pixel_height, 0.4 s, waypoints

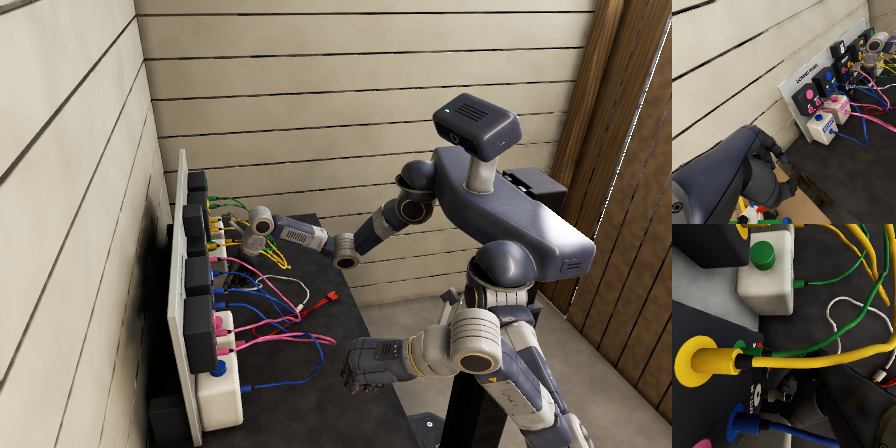R -306 879 1110, -48 61 -63, 3 73 68, 4, tips 13 33 125, 16 58 127, 7 45 62, -10 43 56, -22 41 51. L 59 628 553, -17 96 22, 95 22 -20, 12, tips 15 -28 124, 16 -66 125, 6 -44 75, -10 -40 66, -21 -39 59. Base. Camera 1014, 1 51 86, 100 -2 0

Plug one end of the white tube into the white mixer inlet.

R223287135500500500496t503515495i502484494m500500501r500500500l500500500 L361379386500500500499t500500500i500500500m500500500r500500499l501500499 B500500500
